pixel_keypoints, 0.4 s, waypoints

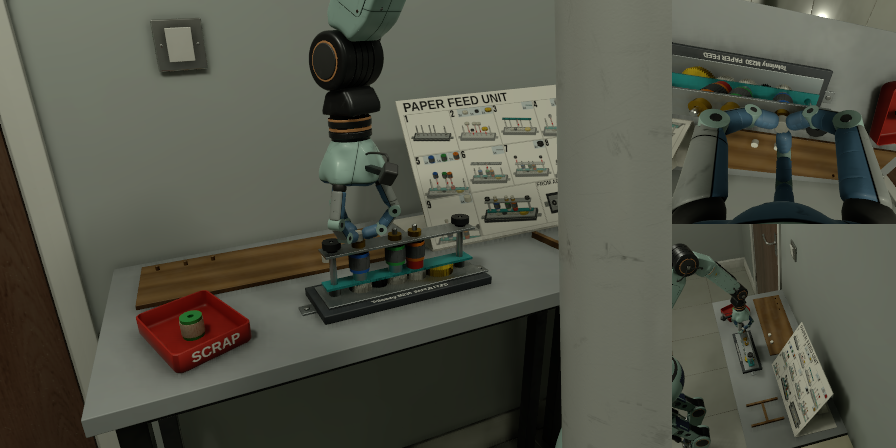R 31 22 697, 7 94 34, -100 6 4, 11, tips 0 -15 132, 10 6 132, -12 7 131. Base. Camera 357, -7 -94 -34

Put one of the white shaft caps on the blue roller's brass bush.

R515408503526526503513527502t500509494i490493492m512491490 B500500500
